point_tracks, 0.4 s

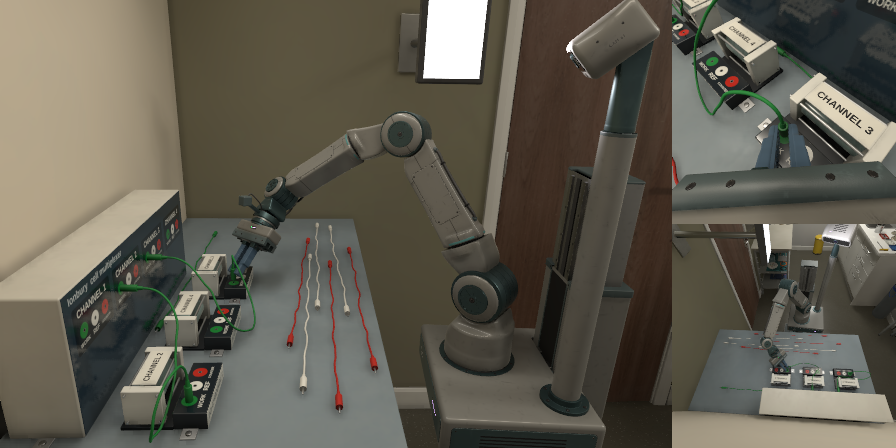R -238 110 1133, -45 83 -32, -79 -21 57, 11. Base. Camera 530, 2 -95 -32
0: (260.6, 226.9, 1.171)
1: (239.9, 270.6, 1.124)
2: (231.3, 267.1, 1.142)
base: (0.000, 0.000, 0.000)

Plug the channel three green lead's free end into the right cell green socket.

0: (260.8, 231.6, 1.174)
1: (238.6, 274.8, 1.130)
2: (233.0, 272.5, 1.142)
